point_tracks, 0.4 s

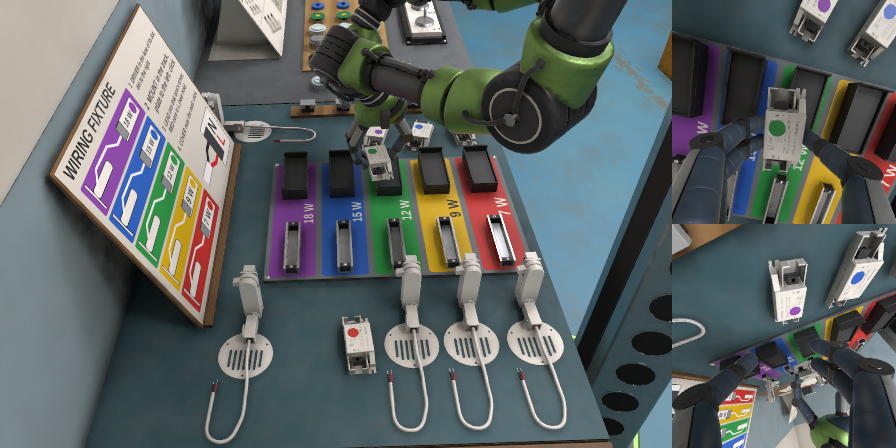R 55 -255 1240, 6 100 6, 95 -5 -29, 57, tips 0 -38 145, 12 37 146, -12 37 146. L 77 -127 1116, 1 63 78, 99 -14 10, 33, tips 0 25 144, 12 -25 147, -12 -25 147. Base. Camera 764, -3 -73 -69
0: (358.2, 39.9, 1.233)
1: (343.7, 101.0, 1.251)
2: (380.2, 97.0, 1.228)
3: (0.000, -0.038, 0.145)
4: (0.012, 0.037, 0.146)
5: (-0.012, 0.037, 0.146)
10: (379.7, 103.6, 1.023)
11: (390.7, 152.7, 1.119)
12: (362.5, 156.3, 1.113)
13: (0.000, 0.025, 0.144)
14: (0.012, -0.025, 0.147)
15: (-0.012, -0.025, 0.147)
base: (0.000, 0.000, 0.000)

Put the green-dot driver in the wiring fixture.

0: (358.3, 39.8, 1.233)
1: (343.7, 100.9, 1.251)
2: (380.4, 96.9, 1.229)
10: (389.7, 104.2, 1.051)
11: (396.9, 152.8, 1.145)
12: (376.7, 153.6, 1.145)
13: (0.000, -0.005, 0.131)
14: (0.012, 0.002, 0.137)
15: (-0.012, 0.002, 0.137)
